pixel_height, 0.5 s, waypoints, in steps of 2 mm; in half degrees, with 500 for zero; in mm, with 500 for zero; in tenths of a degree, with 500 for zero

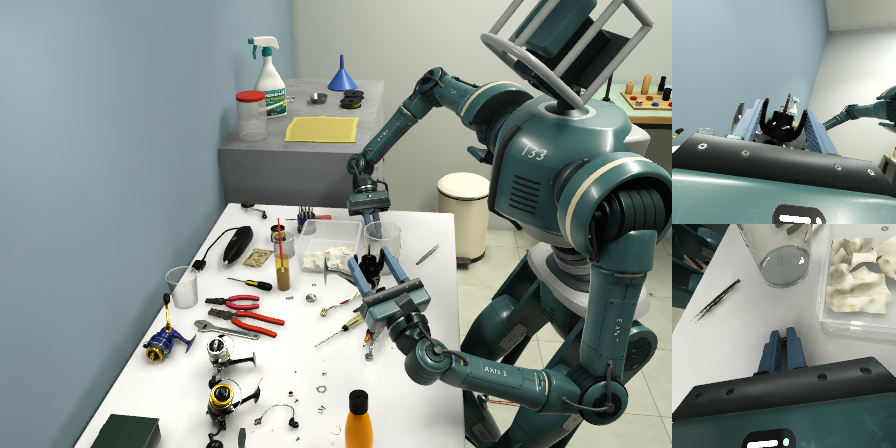R 87 843 1435, 17 64 -75, -98 1 -21, 10. L 47 599 933, -42 -45 79, 90 -7 44, 56. Base. Camera 1609, -1 49 87, 100 2 0

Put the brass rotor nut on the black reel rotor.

R375230391500500500490 L369259506500500500491 B500500500
